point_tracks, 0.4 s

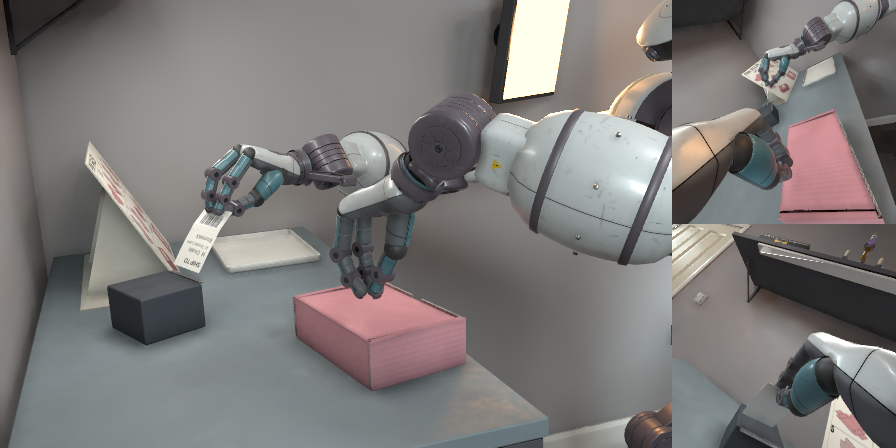R -191 -26 1237, -58 74 -35, -51 -66 -55, 0, tips 21 50 152, 30 65 155, 6 68 154. L 47 77 983, -6 95 32, 74 25 -62, 0, tips 21 -51 153, 30 -66 155, 6 -63 154. Base. Camera 1283, -5 -97 -22
0: (264.8, 156.5, 1.280)
1: (224.8, 211.2, 1.243)
2: (217.7, 203.2, 1.232)
3: (0.021, 0.050, 0.152)
4: (0.030, 0.065, 0.155)
5: (0.006, 0.068, 0.154)
10: (377.2, 194.8, 0.945)
11: (376.1, 283.5, 0.977)
12: (364.5, 278.9, 0.989)
13: (0.021, -0.051, 0.153)
14: (0.030, -0.066, 0.155)
15: (0.006, -0.063, 0.154)
base: (0.000, 0.000, 0.000)

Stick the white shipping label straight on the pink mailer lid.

0: (309.1, 164.1, 1.230)
1: (264.5, 218.5, 1.195)
2: (257.5, 209.8, 1.185)
3: (0.023, 0.058, 0.150)
4: (0.029, 0.056, 0.151)
5: (0.006, 0.064, 0.152)
10: (377.2, 194.8, 0.944)
11: (376.1, 283.6, 0.976)
12: (364.5, 279.0, 0.989)
13: (0.021, -0.054, 0.152)
14: (0.030, -0.064, 0.154)
